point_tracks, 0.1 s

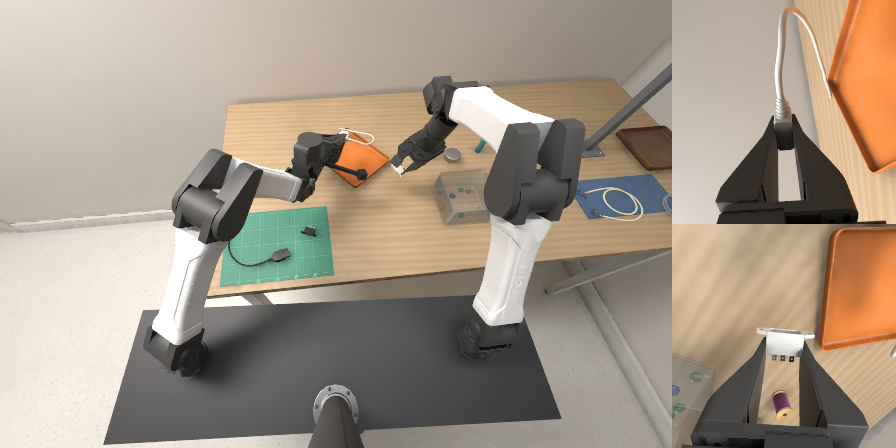R 182 -158 750, -15 28 95, -58 -80 15, 29. L 23 -251 785, 29 -73 61, -8 62 78, 13. Camera 688, 0 -48 -87
0: (419.0, 142.2, 0.636)
1: (405.2, 173.4, 0.746)
2: (394.4, 159.9, 0.754)
10: (330.6, 161.8, 0.711)
11: (342.2, 142.4, 0.798)
12: (343.4, 132.5, 0.772)

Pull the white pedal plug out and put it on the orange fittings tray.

0: (418.9, 142.3, 0.636)
1: (404.1, 172.0, 0.747)
2: (395.5, 161.2, 0.753)
10: (332.1, 161.5, 0.720)
11: (342.8, 145.6, 0.813)
12: (343.8, 138.4, 0.797)
